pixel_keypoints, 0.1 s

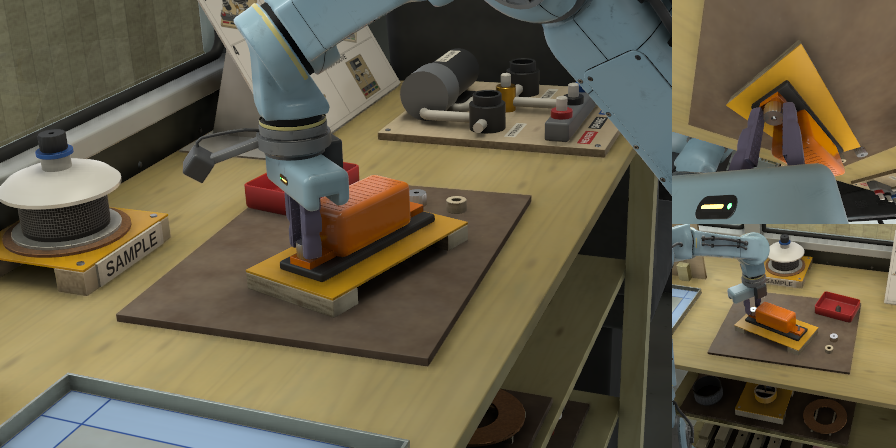R -34 11 1054, 5 92 38, -41 -33 85, 22. Camera 1331, -6 -92 -38

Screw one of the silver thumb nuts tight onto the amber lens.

R457349503469533507461516500
